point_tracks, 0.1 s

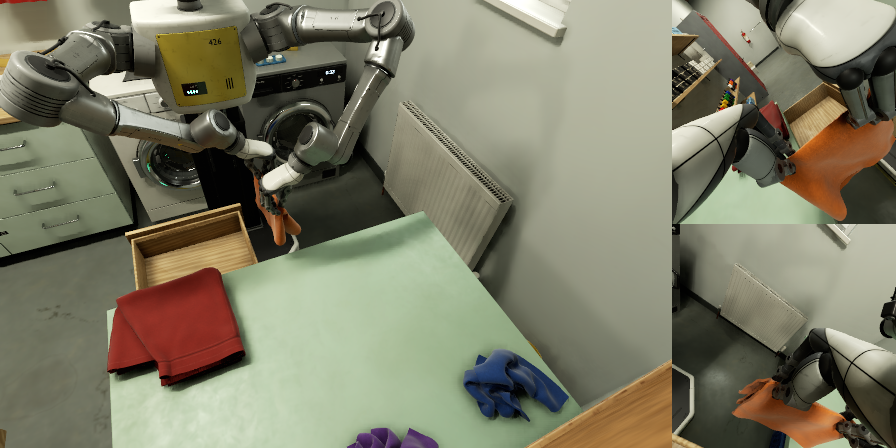R -219 -151 1110, -1 64 76, 92 -29 26, 2, tips 16 35 134, 25 53 135, 7 54 137, -12 52 131. L -169 -53 1026, -8 67 74, 92 -24 32, 2, tips 16 -36 134, 26 -54 136, 6 -55 137, -11 -52 132. Base. Camera 1748, 5 -66 -75
0: (256.7, 140.7, 1.018)
1: (259.3, 174.0, 1.107)
2: (266.3, 172.1, 1.113)
3: (0.016, 0.035, 0.134)
4: (0.025, 0.053, 0.135)
5: (0.007, 0.054, 0.137)
6: (-0.012, 0.052, 0.131)
10: (272.8, 171.1, 0.937)
11: (278.5, 203.3, 1.029)
12: (270.7, 205.0, 1.022)
13: (0.016, -0.036, 0.134)
14: (0.026, -0.054, 0.136)
15: (0.006, -0.055, 0.137)
16: (-0.011, -0.052, 0.132)
base: (0.000, 0.000, 0.000)

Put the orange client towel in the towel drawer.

0: (256.5, 140.7, 1.018)
1: (259.4, 173.9, 1.107)
2: (265.8, 172.2, 1.112)
3: (0.022, 0.080, 0.112)
4: (0.018, 0.028, 0.122)
5: (0.005, 0.038, 0.128)
6: (-0.011, 0.051, 0.131)
10: (272.6, 171.1, 0.936)
11: (277.9, 203.4, 1.028)
12: (271.0, 205.0, 1.022)
13: (0.022, -0.079, 0.112)
14: (0.017, -0.028, 0.122)
15: (0.005, -0.038, 0.127)
base: (-0.020, -0.054, 0.000)
